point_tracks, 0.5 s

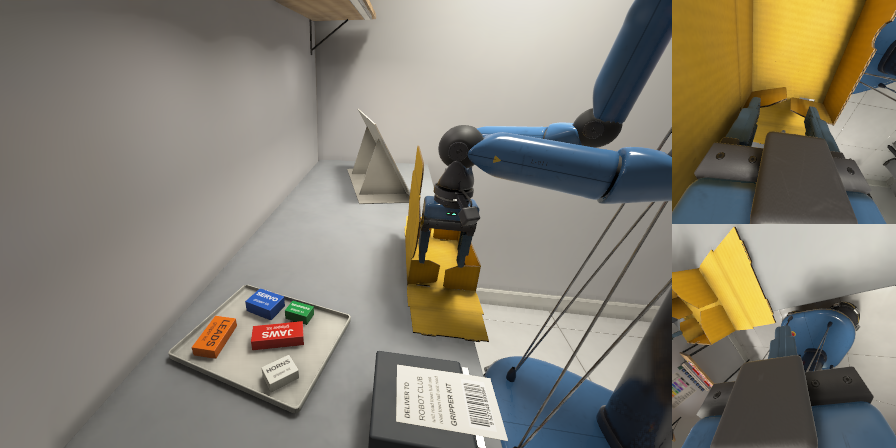R 363 -54 1005, -23 97 -8, 31 15 94, 0. L 215 68 662, -1 90 43, 98 9 -16, 65. Base. Camera 423, 0 -90 -44
0: (459.8, 168.5, 1.014)
1: (452.2, 204.9, 0.996)
2: (452.0, 206.2, 1.014)
10: (450.1, 201.5, 0.610)
11: (461.9, 258.4, 0.656)
12: (418.9, 253.8, 0.669)
base: (0.000, 0.000, 0.000)

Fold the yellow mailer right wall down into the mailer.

0: (456.2, 182.4, 1.013)
1: (448.8, 218.8, 0.988)
2: (448.5, 220.5, 1.021)
10: (448.9, 208.8, 0.615)
11: (462.4, 264.3, 0.660)
12: (419.1, 260.5, 0.675)
